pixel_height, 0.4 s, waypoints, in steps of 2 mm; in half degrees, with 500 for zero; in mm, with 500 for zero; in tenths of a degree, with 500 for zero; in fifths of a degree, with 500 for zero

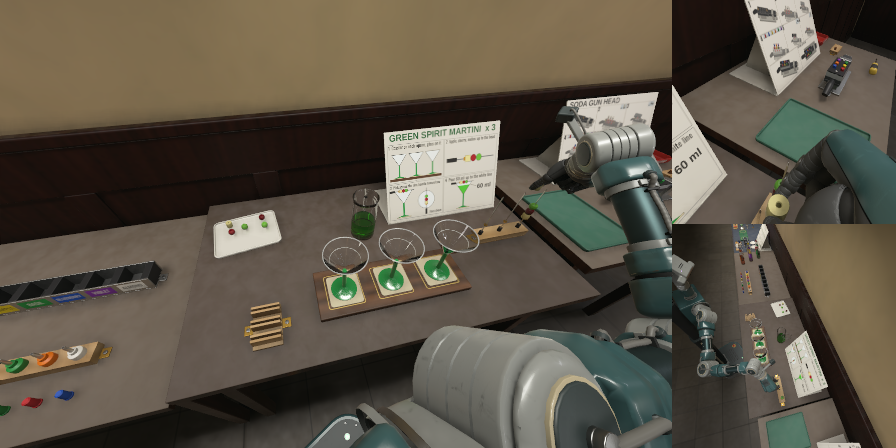R 532 375 504, -17 90 39, 92 1 38, 6, tips 16 31 124, 15 60 126, 6 45 62, -10 43 56, -22 42 51. Base. Head -38 46. Camera 1419, 0 72 70, 100 0 0

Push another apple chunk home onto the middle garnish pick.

R538184522500500499494t502513496i502487496m500500500r500499501l500500500 B500500500 E501500
